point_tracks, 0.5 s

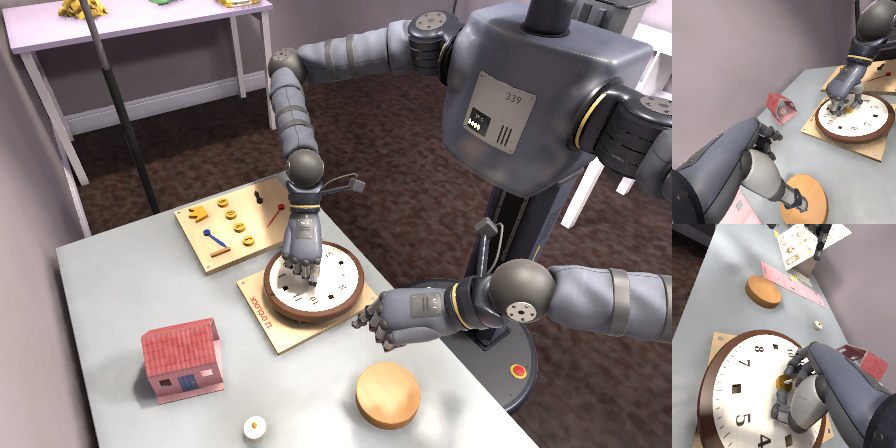R -48 106 908, -1 73 68, 0 68 -73, 10, tips 18 29 106, 18 64 108, 7 45 63, -10 42 56, -22 41 51. L 84 157 674, -16 55 82, 98 15 9, 64, tips 15 7 124, 15 -99 126, 6 -44 74, -10 -40 66, -22 -39 59. Base. Camera 726, 1 -74 -68
0: (310.2, 232.8, 0.826)
1: (312.0, 269.2, 0.919)
2: (311.4, 280.4, 0.897)
3: (0.018, 0.029, 0.106)
4: (0.018, 0.064, 0.108)
5: (0.007, 0.045, 0.063)
6: (-0.010, 0.042, 0.056)
7: (-0.022, 0.041, 0.051)
10: (414.0, 292.8, 0.576)
11: (416.7, 329.3, 0.678)
12: (363.2, 322.4, 0.670)
13: (0.015, 0.007, 0.124)
14: (0.015, -0.099, 0.126)
15: (0.006, -0.044, 0.074)
16: (-0.010, -0.040, 0.066)
17: (-0.022, -0.039, 0.059)
base: (0.000, 0.000, 0.000)

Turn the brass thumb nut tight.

0: (310.1, 232.5, 0.828)
1: (315.7, 272.4, 0.914)
2: (307.6, 276.6, 0.905)
3: (0.018, 0.035, 0.104)
4: (0.019, 0.055, 0.104)
5: (0.007, 0.045, 0.062)
6: (-0.010, 0.043, 0.056)
7: (-0.022, 0.042, 0.050)
10: (413.9, 292.5, 0.576)
11: (416.8, 329.2, 0.678)
12: (362.9, 322.2, 0.671)
13: (0.015, 0.008, 0.125)
14: (0.015, -0.101, 0.125)
17: (-0.021, -0.040, 0.059)
base: (0.000, 0.000, -0.001)
